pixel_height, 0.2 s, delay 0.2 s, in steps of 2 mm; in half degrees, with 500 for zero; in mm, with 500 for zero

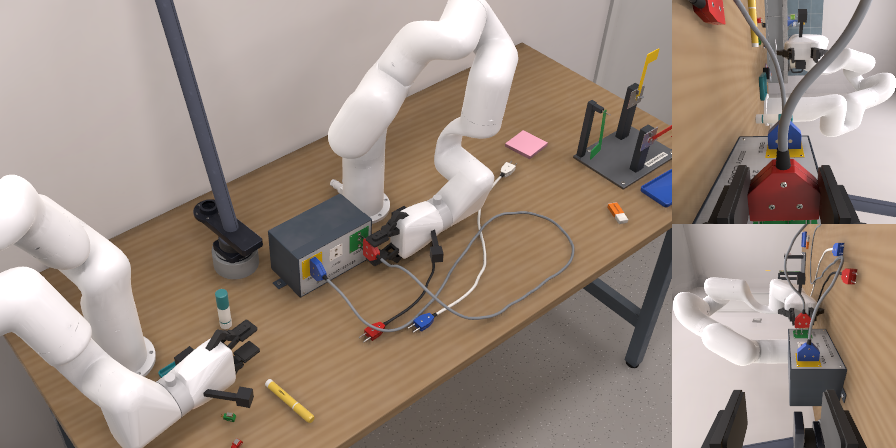R -184 1262 1041, 69 0 72, 0 100 0, 52. L 72 1314 1338, -79 0 -61, -1 -100 1, 46. Camera 2190, -1 68 73, 100 1 0

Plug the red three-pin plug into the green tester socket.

R244341464500500500500 L374244438500500500487
